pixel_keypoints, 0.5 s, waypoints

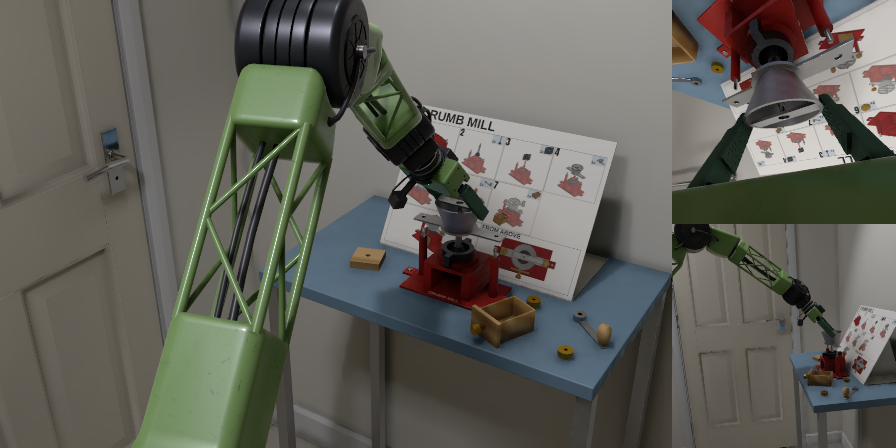R 228 -36 1514, 52 48 70, -64 -32 70, 88. Base. Camera 832, -3 -89 -45

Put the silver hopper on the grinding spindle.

R594428504644491506604466501 B500500500
